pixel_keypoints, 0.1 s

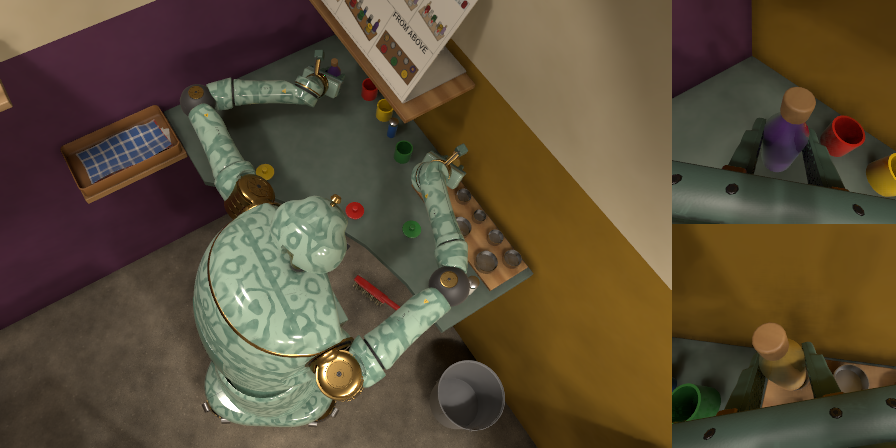R 328 -169 1569, 45 -25 86, 78 58 -24, 40. L -5 -454 1688, 37 -45 82, 88 45 -15, 40. Base. Camera 1451, 3 -41 -91

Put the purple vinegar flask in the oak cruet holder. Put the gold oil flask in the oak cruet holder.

R603420502608402502623417503 L485302493509295492495283492
